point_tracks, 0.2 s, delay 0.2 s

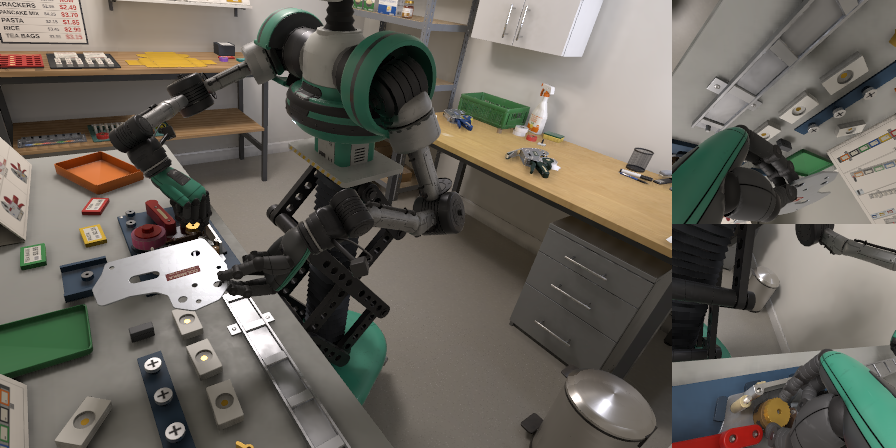R -317 0 910, -11 85 52, 98 19 -11, 13, tips 15 27 124, 15 66 125, 6 44 70, -9 40 61, -21 40 56. L -169 83 631, -89 6 -44, 25 -76 -60, 0, tips 15 -42 124, 24 -52 124, 7 -53 125, -10 -43 56, -22 -42 51. Base. Camera 537, 10 -85 -51
0: (187.3, 173.9, 0.847)
1: (184.8, 221.7, 0.912)
2: (198.8, 224.5, 0.908)
3: (0.015, 0.027, 0.124)
4: (0.015, 0.066, 0.125)
5: (0.006, 0.044, 0.070)
6: (-0.009, 0.040, 0.061)
7: (-0.021, 0.040, 0.056)
10: (298.2, 268.7, 0.684)
11: (225.8, 272.7, 0.625)
12: (224.7, 281.6, 0.637)
13: (0.015, -0.042, 0.124)
14: (0.024, -0.052, 0.124)
15: (0.007, -0.053, 0.125)
16: (-0.010, -0.043, 0.056)
17: (-0.022, -0.042, 0.051)
base: (0.000, 0.000, 0.000)

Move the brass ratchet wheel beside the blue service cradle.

0: (182.9, 159.7, 0.832)
1: (184.1, 209.5, 0.897)
2: (191.8, 211.9, 0.892)
3: (0.016, 0.041, 0.120)
4: (0.017, 0.051, 0.121)
5: (0.006, 0.044, 0.065)
6: (-0.009, 0.041, 0.057)
7: (-0.021, 0.041, 0.052)
10: (298.2, 268.6, 0.685)
11: (225.8, 272.4, 0.625)
12: (224.7, 281.3, 0.637)
13: (0.023, -0.085, 0.096)
14: (0.019, -0.034, 0.114)
15: (0.004, -0.030, 0.111)
16: (-0.010, -0.044, 0.056)
